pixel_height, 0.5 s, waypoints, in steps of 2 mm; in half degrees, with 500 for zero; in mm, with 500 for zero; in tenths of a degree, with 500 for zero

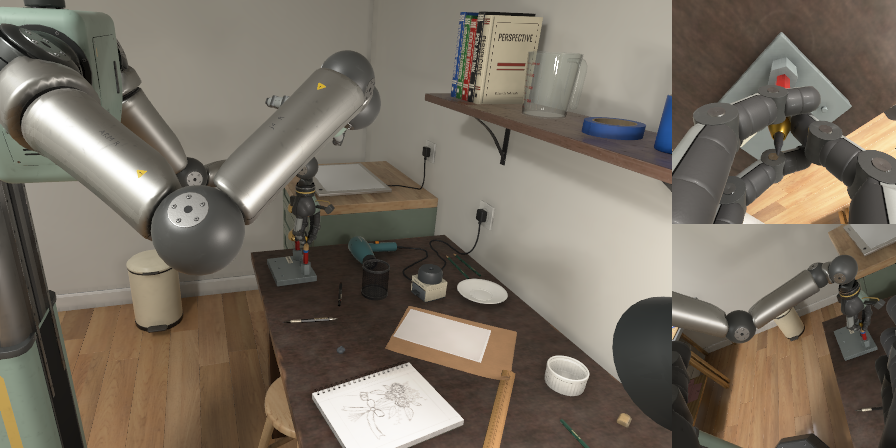R -49 166 944, -35 25 90, 89 38 24, 126, tips 0 -75 145, 23 74 147, 0 74 147, -23 74 147. L -77 619 1370, 1 100 1, -53 1 -85, 14, tips 0 13 144, 23 12 137, 0 -18 148, -23 14 137. Base. Camera 1520, 1 38 92, 100 -3 0

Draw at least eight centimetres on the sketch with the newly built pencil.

R307116677500500500500 L304240447496486467523t500514501i500466509m500491499r500464509 B500500500
